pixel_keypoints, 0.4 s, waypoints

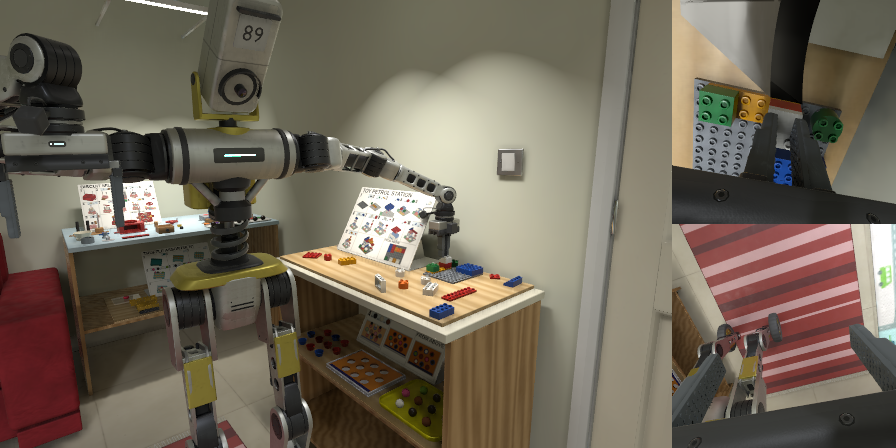R -368 -1 549, 2 98 18, -84 11 -52, 110. L 382 104 1415, 2 98 18, 81 -12 57, 13. Base. Camera 442, -2 -98 -18

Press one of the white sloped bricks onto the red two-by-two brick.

R223364501288489501176504501 L606485482609535481601536485 B500500500
